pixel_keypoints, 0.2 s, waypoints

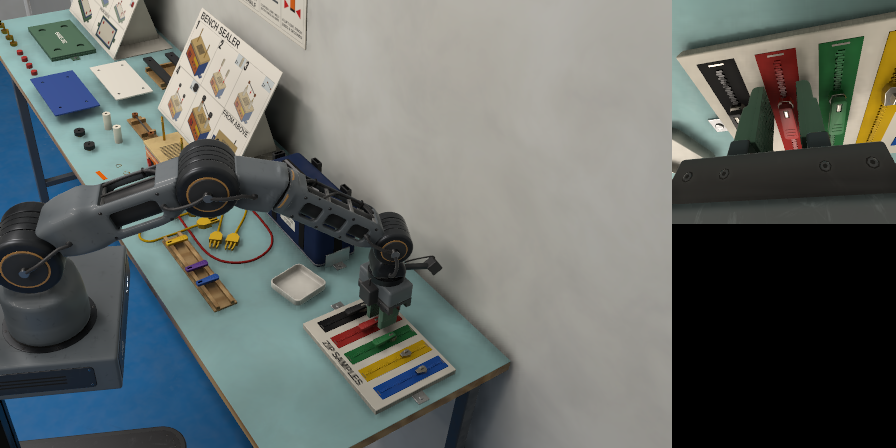R 87 173 1428, -4 79 62, 56 53 -64, 24. Base. Camera 1042, 5 -79 -61

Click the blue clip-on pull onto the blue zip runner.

R549551492534610495552636490
